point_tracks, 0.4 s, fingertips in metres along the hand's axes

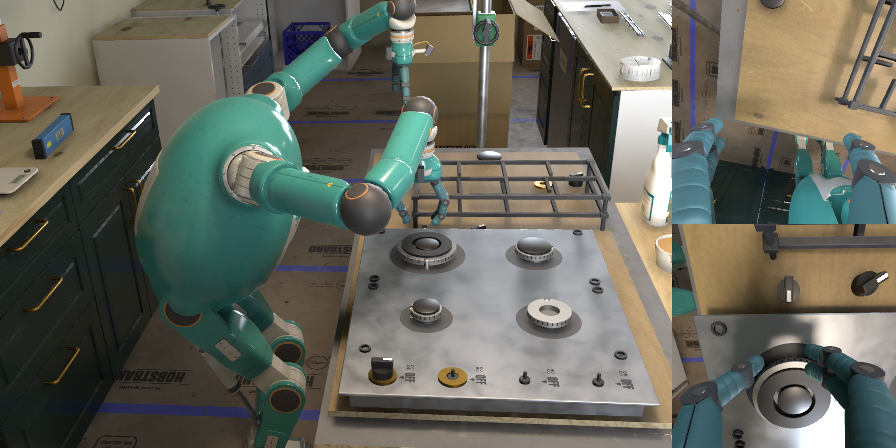R 184 -16 1681, 6 89 45, 100 -2 -9, 44, tips 0 -31 145, 12 30 147, -12 30 147. L 177 -342 2057, 5 89 46, 6 46 -89, 126, tips 0 75 145, 12 -74 147, -12 -74 147. Base. Camera 868, -5 -89 -45
0: (419.2, 164.7, 1.627)
1: (404.9, 216.1, 1.684)
2: (434.4, 215.5, 1.678)
3 thumb: (0.000, -0.031, 0.145)
4 index: (0.012, 0.030, 0.147)
5 middle: (-0.012, 0.030, 0.147)
10: (401.1, 49.7, 2.002)
11: (405.5, 103.1, 1.992)
12: (397.9, 86.2, 2.122)
13 thumb: (0.000, 0.075, 0.145)
14 index: (0.012, -0.074, 0.147)
15 middle: (-0.012, -0.074, 0.147)
base: (0.000, 0.000, 0.000)

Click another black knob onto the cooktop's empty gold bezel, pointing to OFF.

0: (423.7, 164.3, 1.704)
1: (409.4, 213.1, 1.762)
2: (437.9, 213.0, 1.755)
10: (401.1, 49.8, 2.002)
11: (405.5, 103.2, 1.992)
12: (398.0, 86.2, 2.122)
